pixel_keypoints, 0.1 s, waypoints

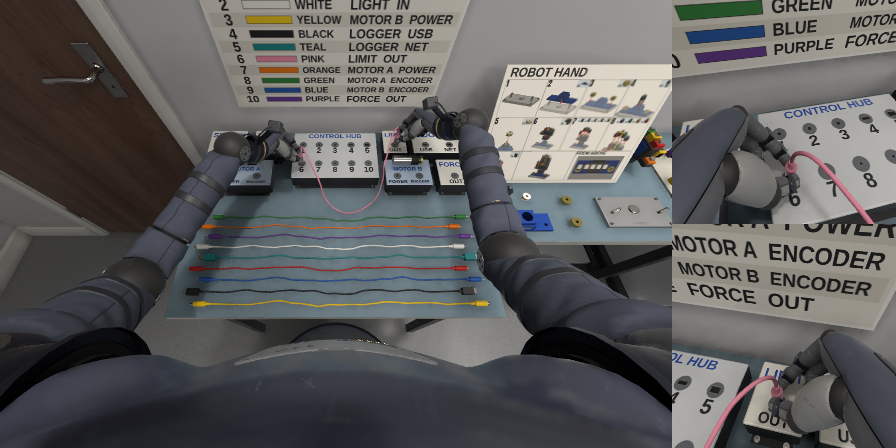R 183 -253 792, -57 32 76, 9 -89 45, 1, tips 15 36 124, 16 58 125, 7 45 62, -10 42 56, -22 41 51. L -103 -190 763, 57 33 75, 9 89 -46, 1, tips 14 -35 125, 16 -58 125, 7 -45 63, -10 -43 56, -22 -42 51. Base. Head 0 63. Camera 667, 0 -45 -89

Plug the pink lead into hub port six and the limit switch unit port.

R596329502562371504562367499t502518493i503482493m500499501r500500500l500500500 L429361502462401505462395500t502488496i502511496m500500501r500500500l501501500 B500500499
